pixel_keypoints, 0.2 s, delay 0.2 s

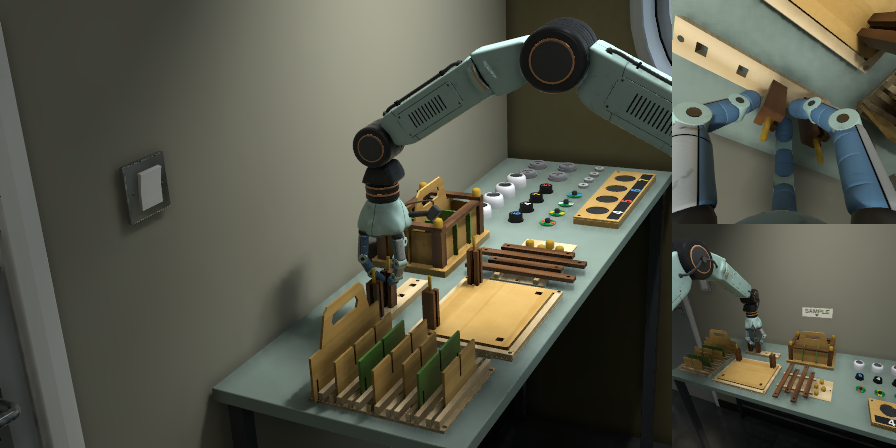R 94 94 1707, 8 93 35, -50 34 -80, 24, tips 0 -34 146, 12 7 147, -11 6 147. Base. Camera 772, -8 -93 -35

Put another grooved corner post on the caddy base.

R547483500553572495548578505t500504500i494496500m506496500
